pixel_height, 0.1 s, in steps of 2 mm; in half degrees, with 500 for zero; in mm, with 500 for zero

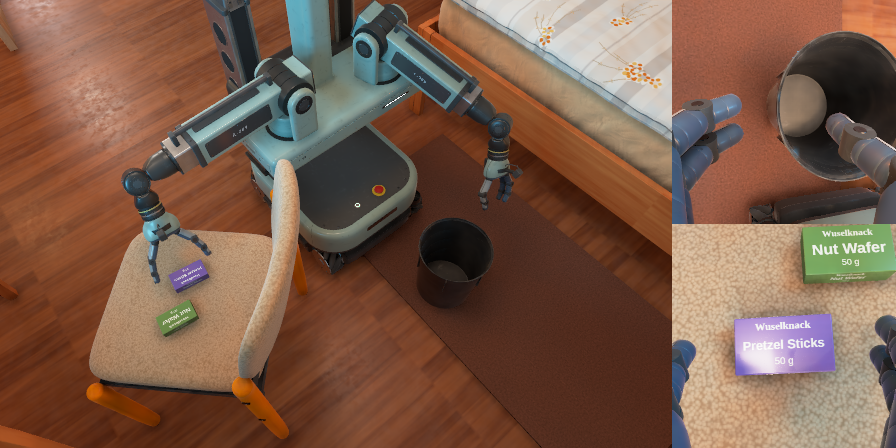R -457 1135 578, 28 82 -50, -85 -3 -52, 126, tips 0 -73 145, 12 71 147, -12 71 147. L 438 1273 846, 6 89 -45, -80 -23 -55, 60, tips 0 39 145, 12 -38 146, -12 -38 146. Camera 1681, -4 85 52, 100 4 0

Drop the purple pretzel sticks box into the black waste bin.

R182265264t500501500i500500500m500500500 L492203196500500500501t500501500i500500500m500500500
